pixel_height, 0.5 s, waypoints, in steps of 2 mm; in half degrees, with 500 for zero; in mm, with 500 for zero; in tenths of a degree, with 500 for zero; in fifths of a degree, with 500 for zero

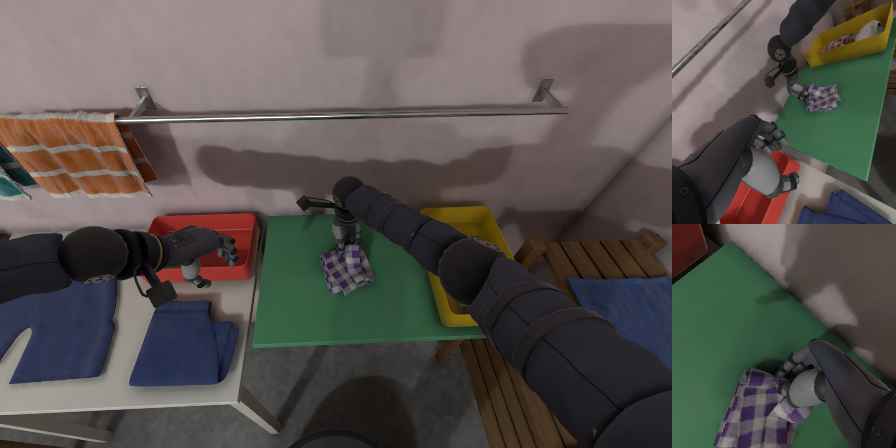R 15 684 479, 3 89 -45, -4 45 89, 0, tips 15 43 122, 21 57 125, 4 55 124, -12 52 122, -28 54 109. L -228 515 311, 5 100 7, -60 9 -80, 43, tips 15 -18 124, 21 -76 125, 4 -76 125, -13 -76 122, -28 -79 109. Base. Head 0 50. Camera 1527, 0 77 64, 100 0 0

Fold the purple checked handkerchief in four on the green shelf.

R340247422520500501519t500487502i500507500m500508501r500512500l500512500 L217270507500500500501t500500500i500500500m500500500r500500500l500500500 B500500500 E501500
